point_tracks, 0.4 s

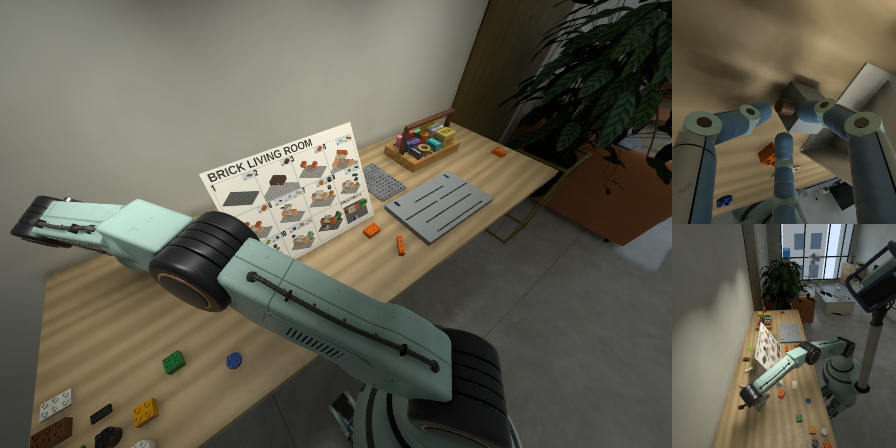R -389 101 619, 41 41 81, 77 -63 -7, 27, tips 0 -21 147, 19 11 146, -18 11 146. Base. Head -36 49. Camera 1529, 0 -66 -75
0: (135.6, 246.6, 0.522)
1: (179.4, 267.4, 0.621)
2: (192.4, 256.3, 0.618)
3: (0.000, -0.021, 0.147)
4: (0.019, 0.011, 0.146)
5: (-0.018, 0.011, 0.146)
base: (0.000, 0.000, 0.000)
head: (-0.636, 0.850)

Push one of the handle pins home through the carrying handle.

0: (143.2, 252.4, 0.541)
1: (185.4, 270.8, 0.641)
2: (196.4, 261.5, 0.638)
3: (0.000, -0.016, 0.147)
4: (0.015, 0.009, 0.146)
5: (-0.014, 0.009, 0.146)
head: (-0.635, 0.850)
